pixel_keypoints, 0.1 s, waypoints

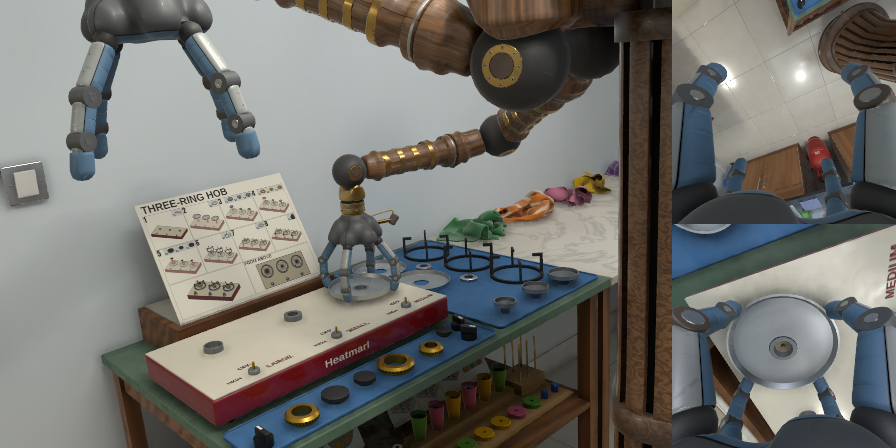R 59 146 1669, 10 96 25, -37 27 -89, 153, tips 0 -88 180, 86 -1 179, 0 84 179, -85 0 179. L -182 -86 719, 10 96 25, 51 -27 82, 195, tips 0 110 179, 110 0 179, 0 -110 179, -110 0 179. Base. Camera 661, -10 -96 -25

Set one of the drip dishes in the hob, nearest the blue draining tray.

R518520500533573497512606505t500513501i475501500m501477500r525500500 L311207501393358500249407500 B500500500
